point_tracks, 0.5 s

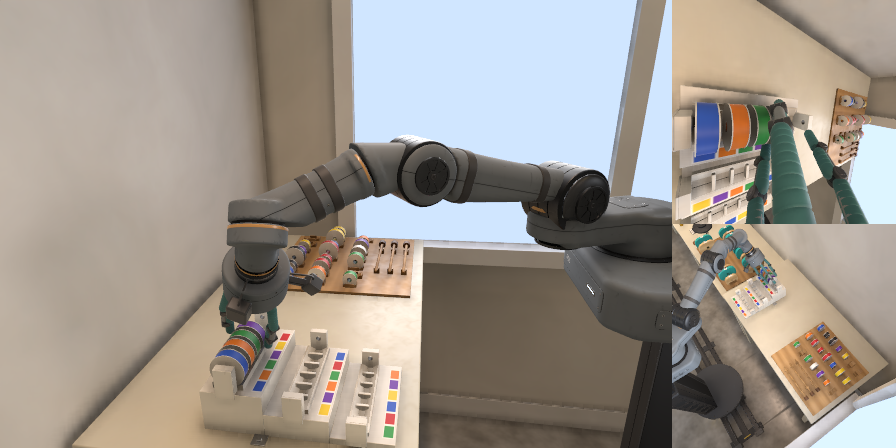R -147 181 833, -16 61 78, -66 -65 38, 69. Base. Camera 556, -3 -95 -32
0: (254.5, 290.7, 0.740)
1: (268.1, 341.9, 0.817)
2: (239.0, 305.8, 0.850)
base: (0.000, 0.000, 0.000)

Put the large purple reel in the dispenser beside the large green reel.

0: (254.4, 290.7, 0.740)
1: (269.7, 344.1, 0.815)
2: (237.2, 303.8, 0.852)
